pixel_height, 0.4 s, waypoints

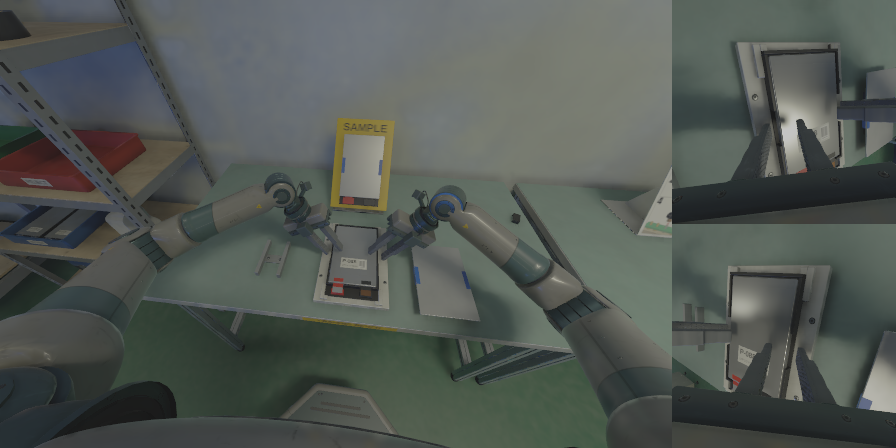R 132 577 405, -50 86 6, 86 51 -10, 39. L -11 577 423, 49 87 -5, 86 -50 -10, 40. Base. Camera 623, 0 74 67, 100 0 0

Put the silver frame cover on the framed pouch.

R377252046499499499500 L331247046500500499500 B500500501
